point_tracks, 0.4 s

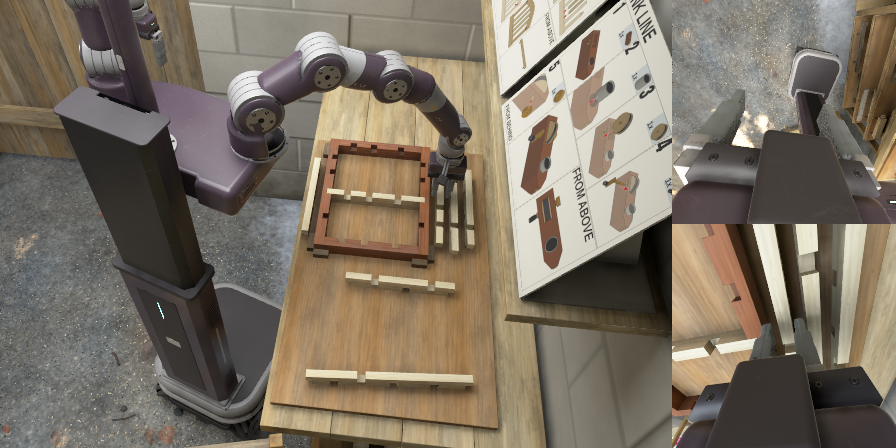R 288 -90 1652, -2 62 78, 99 11 -6, 27. L -514 -459 1635, -2 62 78, 90 35 -25, 94. Base. Camera 1302, 2 -62 -78
0: (447.6, 159.0, 1.559)
1: (431.6, 189.0, 1.654)
2: (448.9, 190.9, 1.651)
10: (134.6, 14.0, 1.540)
11: (162.6, 59.6, 1.620)
12: (128.1, 47.6, 1.649)
base: (0.000, 0.000, 0.000)

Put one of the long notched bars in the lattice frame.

0: (446.2, 165.7, 1.577)
1: (430.6, 195.0, 1.673)
2: (447.6, 196.8, 1.670)
10: (134.6, 14.1, 1.540)
11: (162.6, 59.6, 1.620)
12: (128.1, 47.6, 1.649)
